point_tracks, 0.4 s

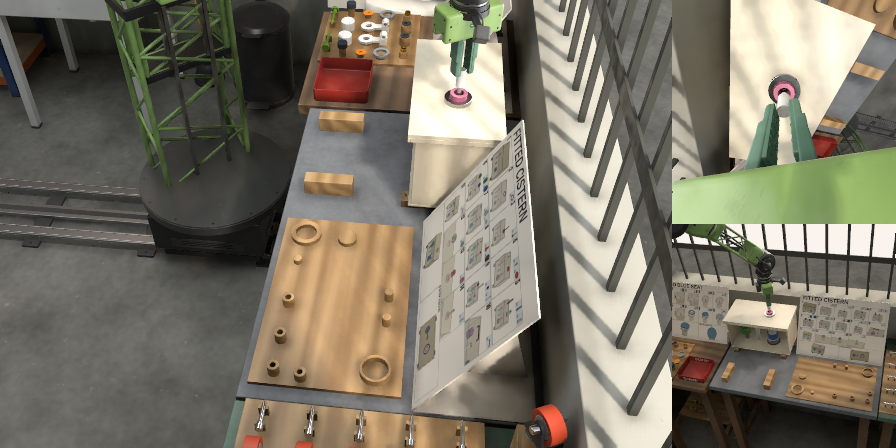R 230 -275 1328, 2 70 71, -92 29 -26, 15. Base. Camera 1819, -2 -70 -71
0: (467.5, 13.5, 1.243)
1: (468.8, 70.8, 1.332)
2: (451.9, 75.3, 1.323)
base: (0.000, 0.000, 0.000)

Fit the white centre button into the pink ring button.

0: (465.6, 28.4, 1.264)
1: (465.3, 84.4, 1.352)
2: (452.3, 87.9, 1.345)
